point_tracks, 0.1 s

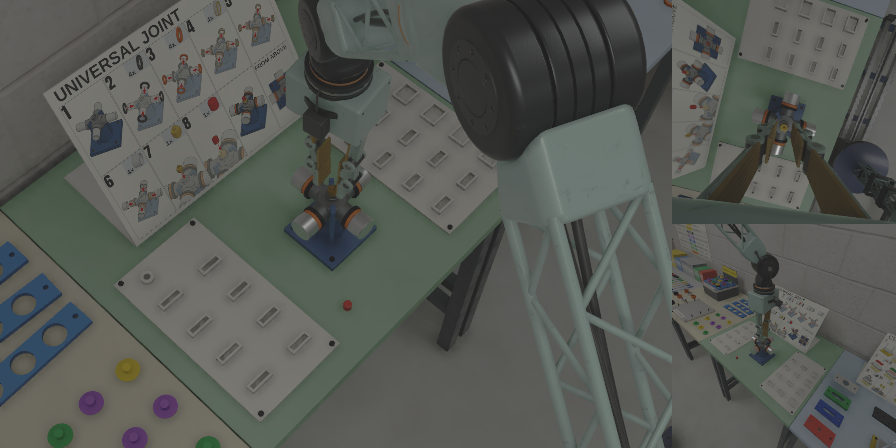R -4 -73 1438, -3 51 86, 83 49 -27, 29. Base. Camera 1359, 3 -51 -86
0: (334.9, 127.5, 1.335)
1: (319.1, 167.2, 1.445)
2: (346.0, 182.7, 1.432)
base: (0.000, 0.000, 0.000)

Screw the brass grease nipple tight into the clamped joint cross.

0: (335.1, 127.6, 1.335)
1: (317.1, 171.2, 1.441)
2: (348.3, 178.8, 1.436)
